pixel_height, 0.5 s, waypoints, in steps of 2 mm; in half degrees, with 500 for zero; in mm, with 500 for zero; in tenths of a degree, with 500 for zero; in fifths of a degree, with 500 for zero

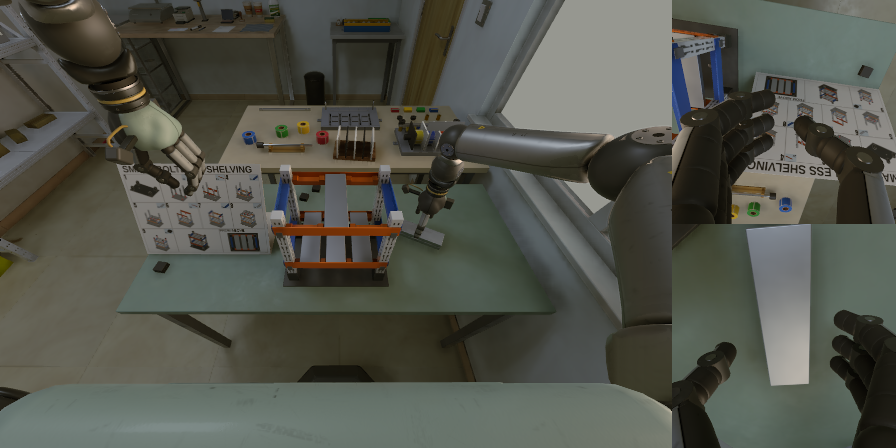R 290 607 482, 1 100 0, 45 0 89, 86, tips 0 -53 145, 23 50 147, 0 51 147, -23 51 147. L -302 299 342, -1 100 0, -100 -1 -6, 17, tips 0 18 145, 23 -17 146, 0 -16 146, -23 -16 147. Base. Head 0 52. Camera 1421, 0 79 62, 100 0 0

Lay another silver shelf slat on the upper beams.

R419224401500500500501t500499500i500500500m500500500r500500500 L181180561500500500499t500500500i500500500m500500500r500500500 B500500500
